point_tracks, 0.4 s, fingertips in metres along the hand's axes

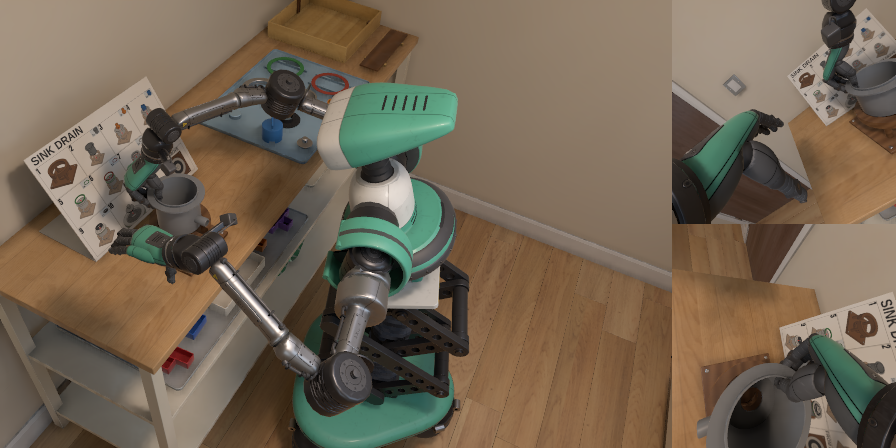R -438 -53 1474, 15 58 80, -93 36 -9, 0, tips 15 39 124, 21 52 125, 4 52 124, -12 47 122, -28 50 109. L -374 71 1221, -38 50 78, 77 64 -3, 96, tips 15 12 123, 21 -106 124, 4 -106 125, -13 -107 122, -28 -104 102. Base. Camera 1235, 10 -69 -72
0: (132.4, 168.9, 1.377)
1: (157.1, 199.6, 1.475)
2: (149.2, 202.6, 1.473)
3 thumb: (0.015, 0.039, 0.124)
4 index: (0.021, 0.052, 0.125)
5 middle: (0.004, 0.052, 0.124)
6 ring: (-0.012, 0.047, 0.122)
7 little: (-0.028, 0.050, 0.109)
10: (157.2, 229.3, 1.128)
11: (170.0, 277.2, 1.220)
12: (125.8, 240.0, 1.223)
13 thumb: (0.015, 0.012, 0.123)
14 index: (0.021, -0.106, 0.124)
15 middle: (0.004, -0.106, 0.125)
16 ring: (-0.013, -0.107, 0.122)
17 little: (-0.028, -0.104, 0.102)
base: (0.000, 0.000, 0.000)

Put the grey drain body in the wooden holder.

0: (133.1, 172.3, 1.385)
1: (157.8, 202.6, 1.482)
2: (149.9, 205.6, 1.480)
3 thumb: (0.018, 0.069, 0.109)
4 index: (0.019, 0.031, 0.115)
5 middle: (0.004, 0.045, 0.120)
6 ring: (-0.012, 0.048, 0.122)
7 little: (-0.028, 0.049, 0.109)
10: (157.3, 229.2, 1.128)
11: (170.1, 277.1, 1.220)
12: (125.9, 239.9, 1.223)
